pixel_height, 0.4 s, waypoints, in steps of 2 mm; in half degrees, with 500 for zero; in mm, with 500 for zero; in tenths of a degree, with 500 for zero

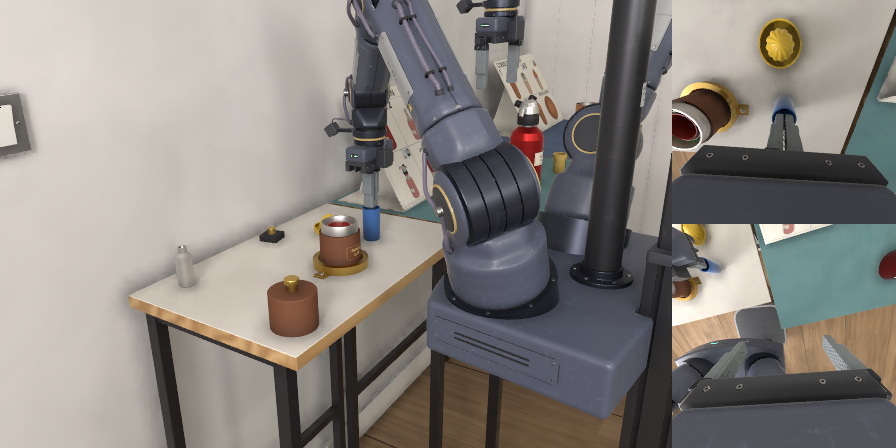R 322 142 1229, 0 100 0, 69 0 73, 110. L 59 372 1174, 0 100 0, 58 0 82, 2. Base. Camera 1277, -1 34 94, 100 4 0

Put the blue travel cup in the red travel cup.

R496079567500500500500 L370204447500500500504 B500500500
